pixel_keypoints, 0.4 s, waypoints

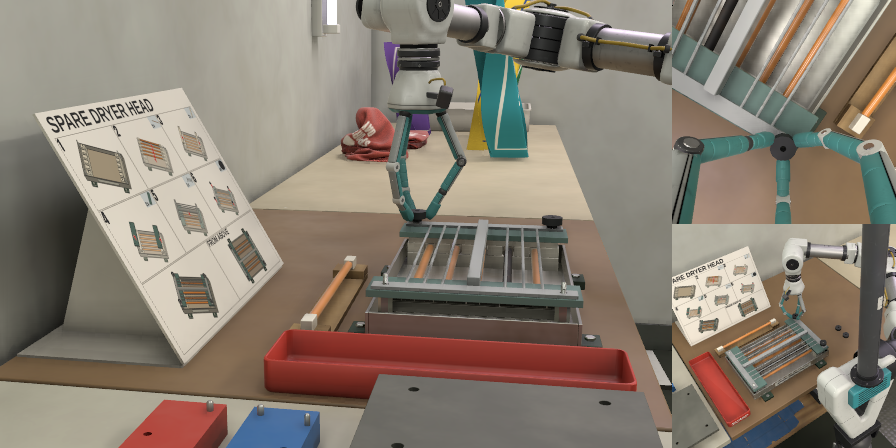R 116 -18 1295, 1 98 21, -99 -3 16, 21, tips 0 -18 198, 13 9 199, -15 8 199. Camera 325, 0 -98 -21

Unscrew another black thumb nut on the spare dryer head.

R581357500587479507572482493t500510498i491489496m513492495
